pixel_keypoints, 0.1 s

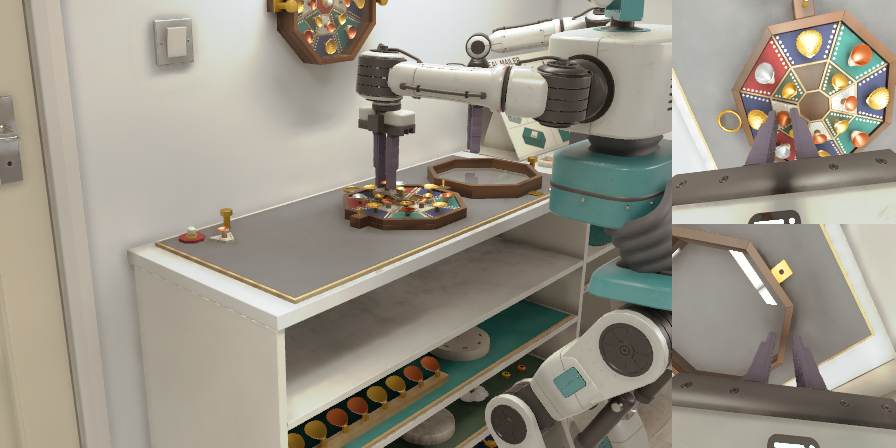R 359 -203 2070, 1 95 32, -6 -32 95, 27. L 112 -94 1784, 1 95 32, 69 22 -68, 21. Base. Camera 550, -1 -95 -32

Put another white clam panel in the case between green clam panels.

R638315500 L549362501554443502542439499 B500500500
